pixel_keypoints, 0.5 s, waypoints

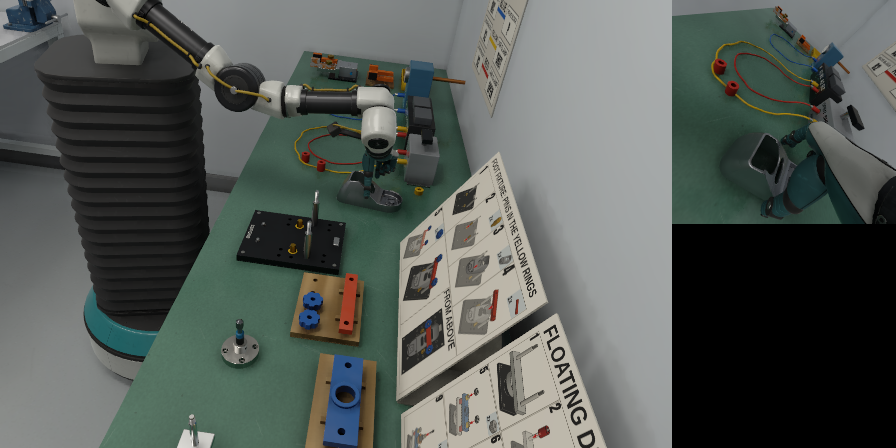R 87 -104 1239, -7 81 58, 24 -55 80, 87, tips 15 -5 124, 23 95 127, 6 99 125, -10 40 66, -21 39 60. Base. Camera 1511, 10 -80 -59

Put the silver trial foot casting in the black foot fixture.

R538383509528463507536431511t500500501i500504498m500500500r500500500l500500500 B500500500
